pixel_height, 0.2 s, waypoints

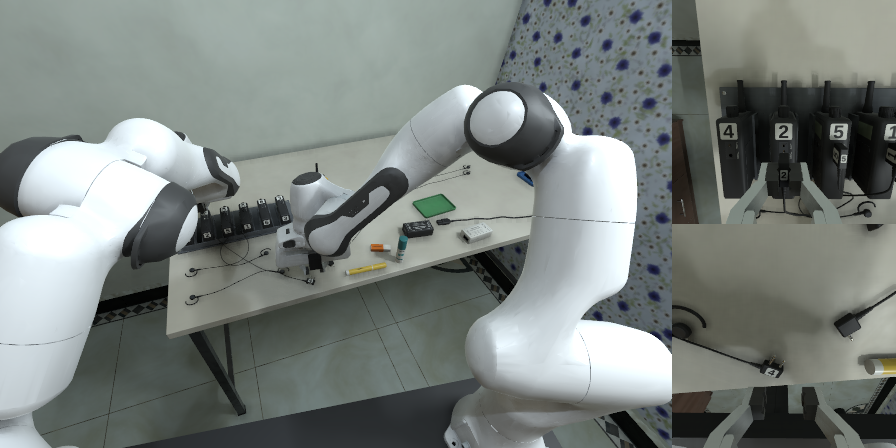R -60 713 576, 2 99 -14, 98 0 19, 30. L -416 655 772, -8 97 24, 95 0 32, 8. Camera 760, 0 68 73, 100 0 0

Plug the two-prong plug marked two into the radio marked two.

R313268047 L201209097500500500492
